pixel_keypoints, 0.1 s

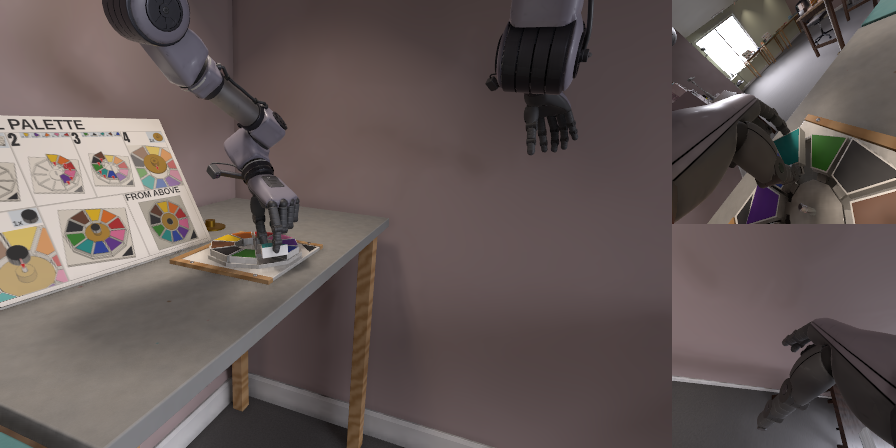R 462 -171 917, 10 98 17, 70 -19 69, 96, tips 15 -12 123, 26 105 124, 5 106 125, -16 106 122, -40 102 103. L -123 39 785, 7 99 10, -63 -4 78, 28, tips 15 -16 124, 23 -73 125, 5 -45 63, -12 -43 56, -28 -40 51. Base. Camera 286, 5 -97 -25

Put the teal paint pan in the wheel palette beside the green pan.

R701304500 L431438502432531495440533510t502489499i499511498m500500500r500500500l500500500 B500500500
